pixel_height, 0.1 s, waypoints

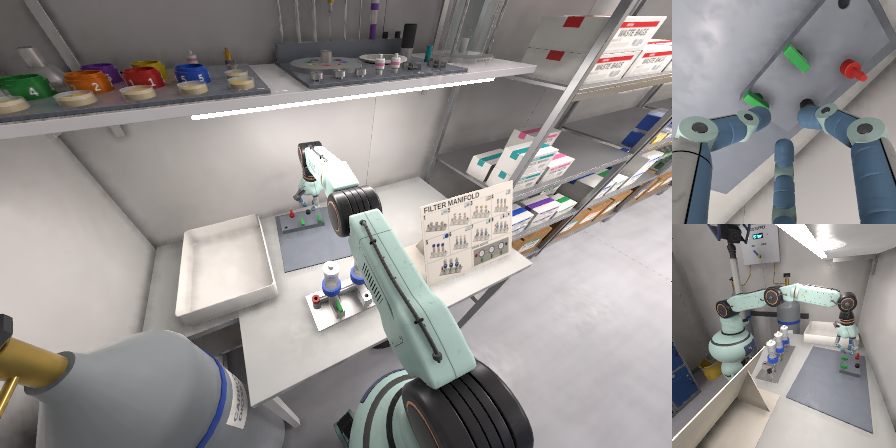R -106 596 742, -8 99 14, -50 -16 85, 27, tips 0 -21 146, 18 11 146, -18 11 147. Base. Camera 724, 0 69 72, 100 0 0

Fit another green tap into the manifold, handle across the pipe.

R310204128500502500501t500501500i499499500m500500499 B503527453
